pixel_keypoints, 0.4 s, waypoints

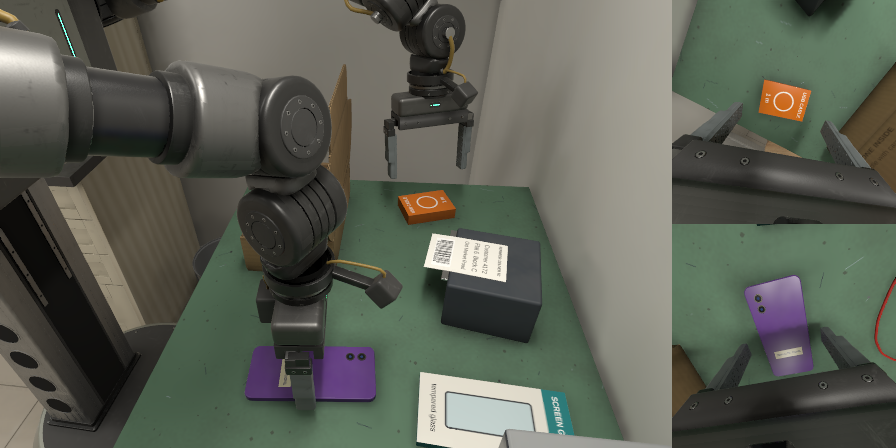R -31 154 519, 3 79 61, -3 62 -79, 98. L 153 -98 748, 7 87 48, -98 15 -13, 110. Base. Camera 474, -3 -79 -61

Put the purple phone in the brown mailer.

R466607527477652521469782525 L592303499552419499626404501 B500500500
